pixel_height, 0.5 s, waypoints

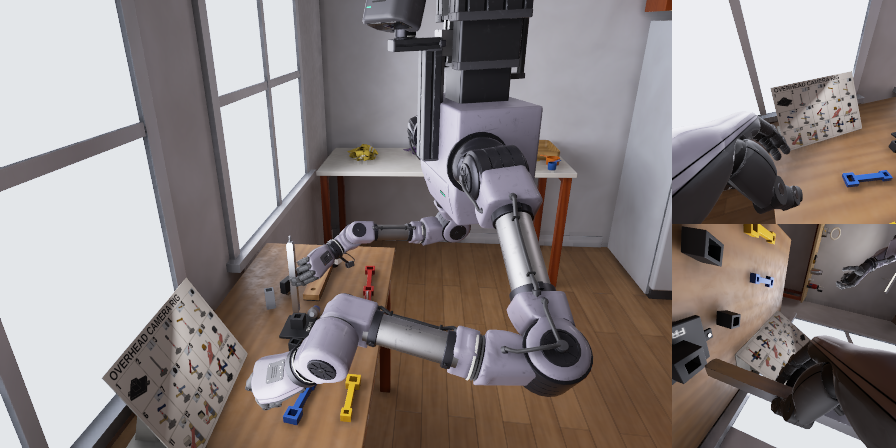R -160 706 1285, -89 43 12, -14 0 -99, 14, tips 15 32 124, 22 61 125, 5 61 125, -12 43 56, -28 40 50. L -125 599 682, 4 88 47, 100 0 -9, 45, tips 15 -17 125, 23 -77 125, 5 -77 125, -11 -40 66, -27 -38 60. Base. Camera 897, -2 38 92, 100 5 0

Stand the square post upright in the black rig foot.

R295280180500501500487t503533485i499482493m500483491r500500500l500500500 L282386298500500500501t500500500i500500500m500500500r500500500l500500499 B500500500
